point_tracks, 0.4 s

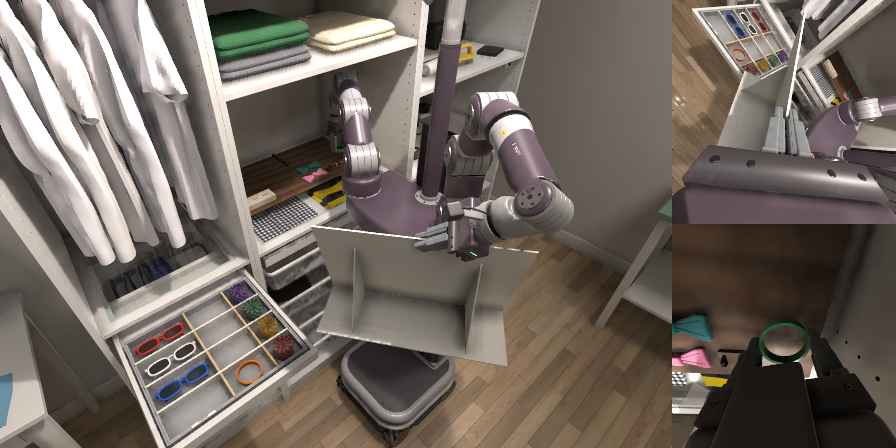R 13 -355 1769, 4 78 62, 59 -52 61, 66. L 167 35 739, -61 26 75, 16 -88 44, 7. Base. Camera 959, -4 -78 -63
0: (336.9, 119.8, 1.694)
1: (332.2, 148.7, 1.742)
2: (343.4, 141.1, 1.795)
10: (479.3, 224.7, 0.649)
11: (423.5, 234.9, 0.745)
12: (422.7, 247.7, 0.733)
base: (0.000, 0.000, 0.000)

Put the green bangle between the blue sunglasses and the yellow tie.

0: (337.4, 115.7, 1.668)
1: (333.3, 144.7, 1.719)
2: (343.3, 138.1, 1.766)
10: (480.2, 225.6, 0.648)
11: (424.0, 237.1, 0.742)
12: (423.4, 246.7, 0.733)
